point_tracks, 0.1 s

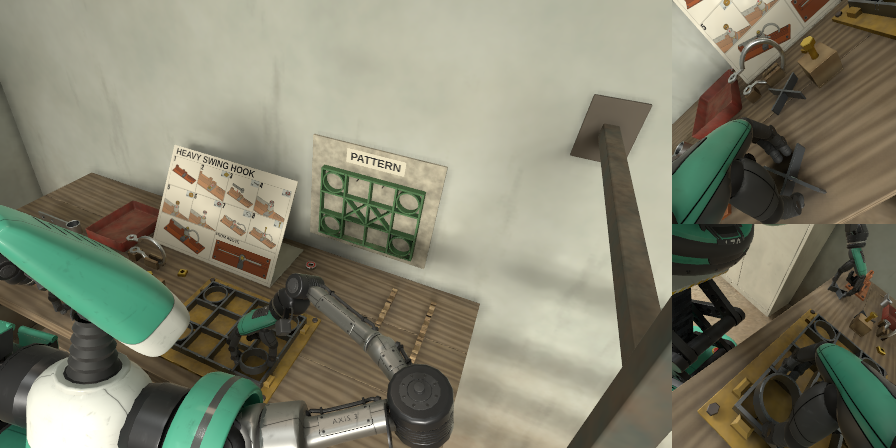R -179 294 961, -7 90 43, -99 -12 11, 56, tips 15 11 124, 24 81 125, 6 82 125, -10 43 56, -22 42 51. L -655 193 1100, -6 82 57, -44 49 -75, 45, tips 15 -16 124, 23 -77 126, 6 -75 125, -10 -40 66, -22 -39 59. Base. Camera 851, 6 -82 -57
0: (252.3, 313.0, 0.909)
1: (269.9, 360.2, 0.957)
2: (236.6, 354.8, 0.965)
3: (0.015, 0.011, 0.124)
4: (0.024, 0.081, 0.125)
5: (0.006, 0.082, 0.125)
6: (-0.010, 0.043, 0.056)
7: (-0.022, 0.042, 0.051)
10: (59.4, 263.5, 1.031)
11: (61.7, 308.5, 1.075)
12: (84.8, 292.3, 1.124)
13: (0.015, -0.016, 0.124)
14: (0.023, -0.077, 0.126)
15: (0.006, -0.075, 0.125)
16: (-0.010, -0.040, 0.066)
17: (-0.022, -0.039, 0.059)
base: (0.000, 0.000, 0.000)

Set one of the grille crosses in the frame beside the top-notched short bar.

0: (255.5, 313.3, 0.910)
1: (268.0, 359.5, 0.961)
2: (241.2, 354.5, 0.966)
3: (0.017, 0.040, 0.119)
4: (0.023, 0.067, 0.124)
5: (0.006, 0.068, 0.122)
10: (59.4, 263.5, 1.031)
11: (63.1, 307.5, 1.078)
12: (83.5, 293.3, 1.121)
13: (0.015, -0.020, 0.124)
14: (0.023, -0.072, 0.126)
15: (0.006, -0.071, 0.125)
16: (-0.010, -0.040, 0.065)
17: (-0.021, -0.039, 0.059)
